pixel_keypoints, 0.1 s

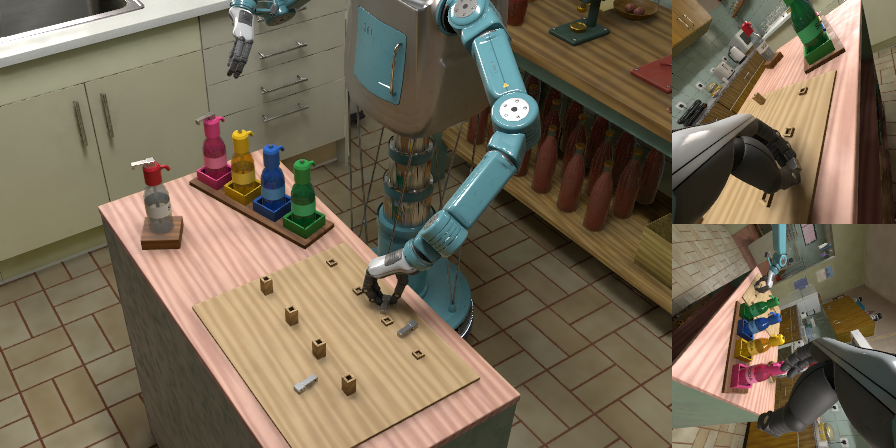R -252 -384 2023, -38 86 35, 22 45 -86, 67, tips 15 6 124, 21 88 126, 4 87 126. L 102 150 1699, 0 77 63, 99 9 -11, 13, tips 15 -31 125, 24 -59 126, 7 -58 126. Base. Camera 2098, 0 -77 -63

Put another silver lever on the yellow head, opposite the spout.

R414196500t500500500i500500500 L550542500553608501543607500t501490497i499506498m500501498
